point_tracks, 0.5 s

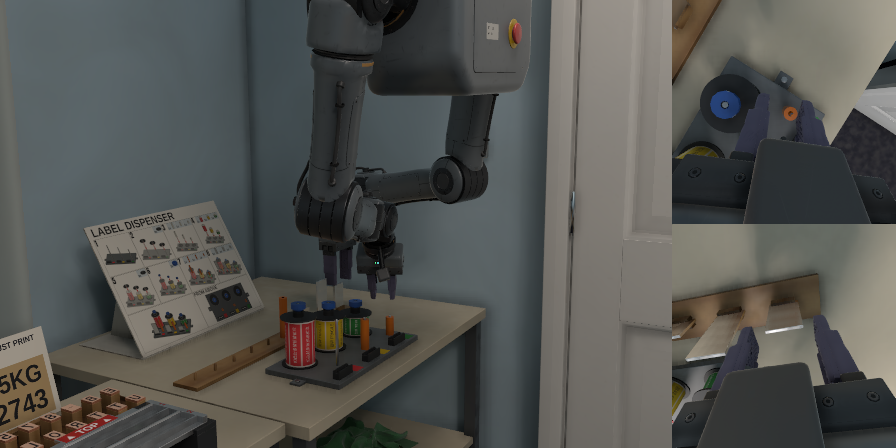R 6 128 1938, 2 98 18, 52 -16 84, 58. L 102 146 1741, 9 76 64, 99 2 -17, 30. Base. Camera 1347, -2 -98 -18
0: (336.7, 227.2, 1.916)
1: (328.9, 279.5, 1.905)
2: (345.7, 272.5, 1.970)
10: (378.7, 249.1, 1.664)
11: (393.5, 290.5, 1.737)
12: (370.6, 289.8, 1.745)
base: (0.000, 0.000, 0.000)

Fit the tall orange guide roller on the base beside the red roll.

0: (336.6, 227.1, 1.916)
1: (328.8, 279.5, 1.905)
2: (345.7, 272.5, 1.970)
10: (331.1, 233.5, 1.663)
11: (342.6, 275.5, 1.741)
12: (316.8, 276.3, 1.736)
